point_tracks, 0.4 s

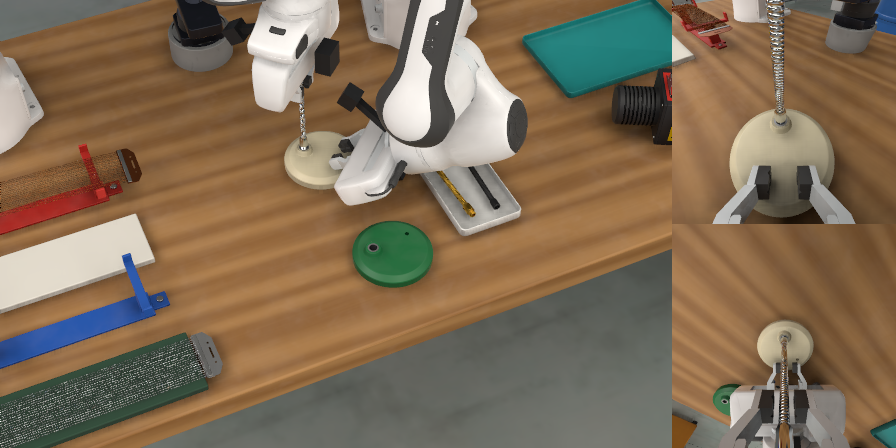R -48 -192 1543, 2 65 76, 39 -70 60, 16. L 11 -103 1617, -80 9 60, 37 -71 60, 22. Camera 1188, -2 -65 -76
0: (296.1, 14.7, 1.452)
1: (294.4, 92.3, 1.532)
2: (305.2, 75.7, 1.554)
10: (412.5, 141.0, 1.545)
11: (348.1, 142.2, 1.629)
12: (337.4, 161.6, 1.604)

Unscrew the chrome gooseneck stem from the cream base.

0: (296.1, 14.6, 1.452)
1: (296.5, 88.5, 1.537)
2: (303.2, 79.4, 1.549)
10: (412.0, 142.2, 1.548)
11: (348.0, 143.6, 1.633)
12: (337.3, 163.0, 1.608)
